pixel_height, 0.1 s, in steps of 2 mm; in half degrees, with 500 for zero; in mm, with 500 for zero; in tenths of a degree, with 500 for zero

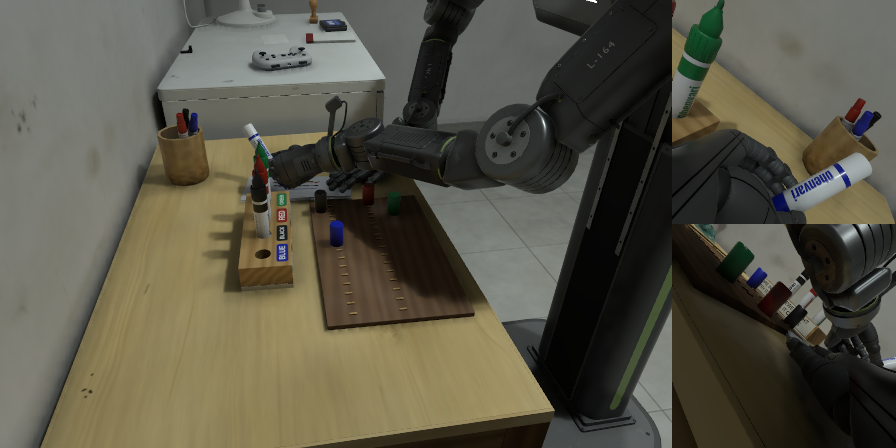R 50 488 852, -31 91 -26, -71 -41 -57, 25, tips 46 87 63, 23 121 81, 4 129 85, -15 122 82, -34 103 72. L -131 392 840, -61 29 73, 72 -18 67, 15, tips 12 -26 104, 19 -54 105, 6 -54 105, -8 -35 47, -18 -35 43. Base. Camera 1195, -1 54 84, 100 1 0

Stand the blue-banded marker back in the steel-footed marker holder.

R364199353500500500499t500500500i500500500m500499502r500499501l500500500 L256159401500500500485t502482493i500508498m499509496r500501501l500500500 B500500500
